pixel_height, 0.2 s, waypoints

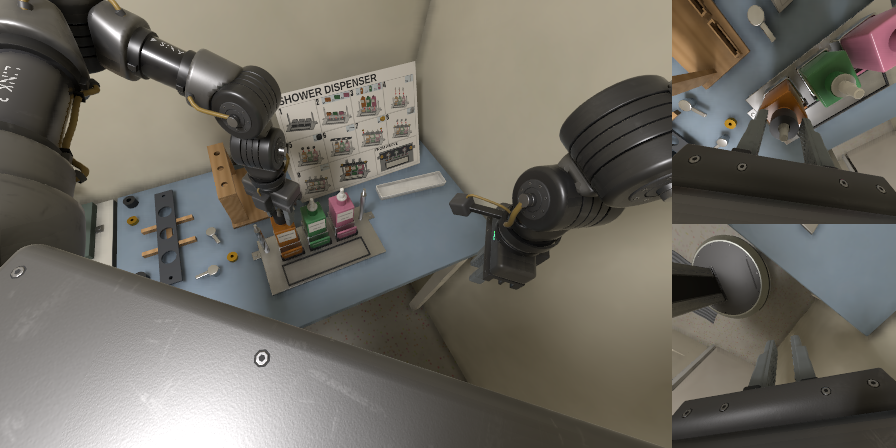R 247 444 181, 0 100 0, 33 0 94, 20. L -130 533 353, 0 100 0, 89 0 -45, 42. Base. Camera 679, 0 85 52, 100 0 0

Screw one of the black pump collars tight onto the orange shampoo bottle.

R478269235 L279214147500438500500 B500500500
